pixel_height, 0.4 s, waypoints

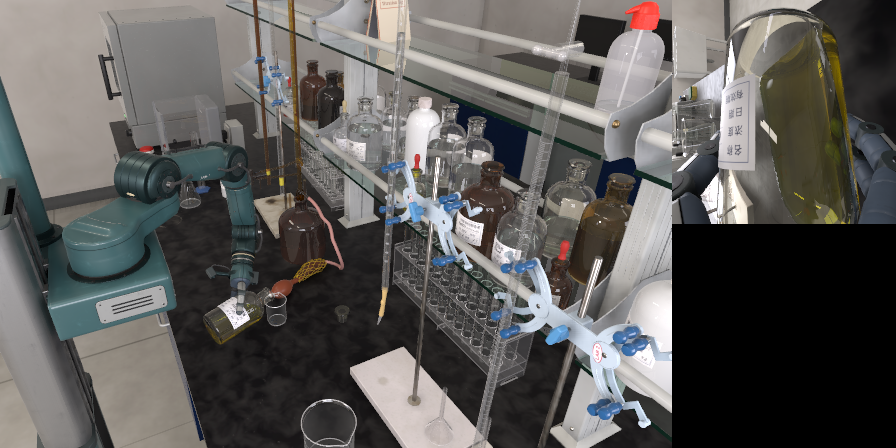R -257 829 977, -3 57 -82, -31 78 55, 74, tips 0 -45 122, 10 45 123, -10 43 123. Camera 917, -1 50 86, 100 1 0

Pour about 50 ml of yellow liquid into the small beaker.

R236309101491501511486t500542489i500464495m500465494
